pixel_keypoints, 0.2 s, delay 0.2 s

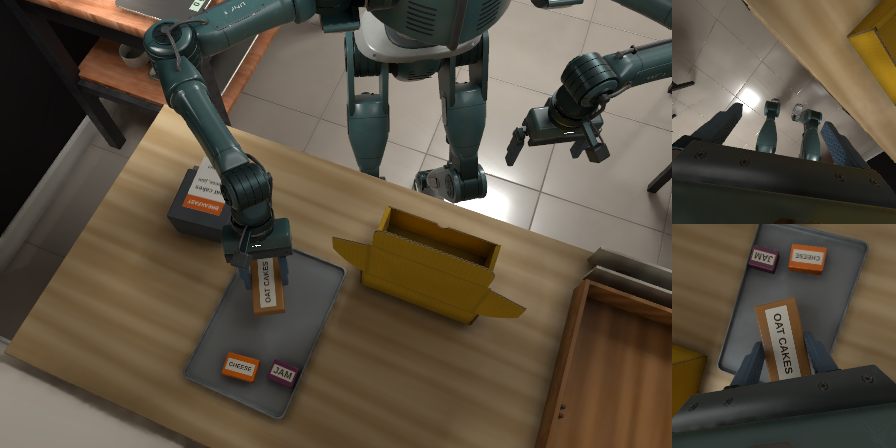R -124 99 988, 7 75 66, -99 12 -3, 55. L 375 -126 1001, 2 41 91, -99 12 -3, 110. Base. Camera 1014, -2 -41 -91

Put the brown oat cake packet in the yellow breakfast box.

R436419490463500490423502493 L728337500 B500500500
